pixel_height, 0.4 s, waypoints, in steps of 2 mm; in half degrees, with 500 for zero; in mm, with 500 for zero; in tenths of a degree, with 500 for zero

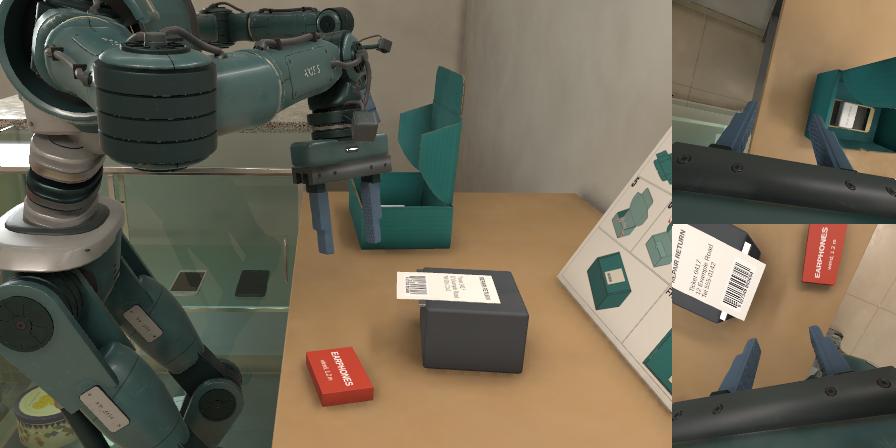R 20 264 718, 12 98 -16, -84 1 -55, 57. L 78 224 1334, 38 91 -17, 5 -21 -98, 60. Base. Camera 1204, 0 32 95, 100 -1 0

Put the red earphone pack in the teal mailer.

R339278466500533501500 L371118490500500500500 B500500500
